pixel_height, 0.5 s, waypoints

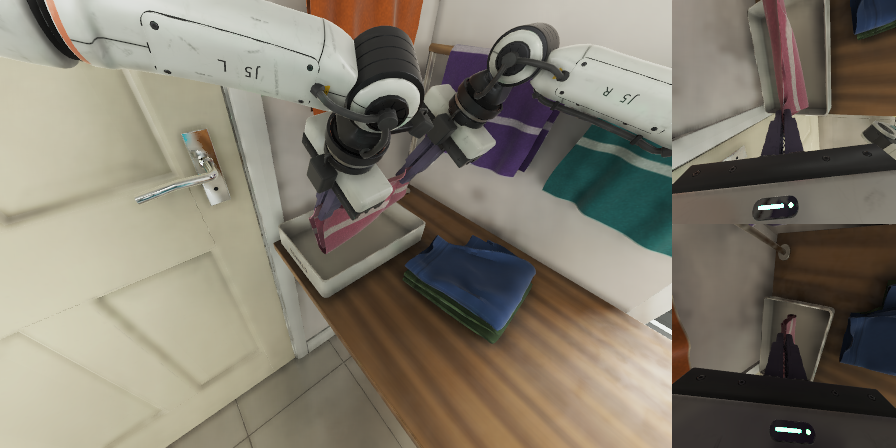R 145 281 465, -33 87 36, 50 48 -72, 4. L -22 281 347, -23 87 43, 52 48 -71, 3. Base. Head 0 42. Camera 466, 0 67 74, 100 0 0

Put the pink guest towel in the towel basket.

R374187107508501504496 L303218107507499505497 B500500500 E499500
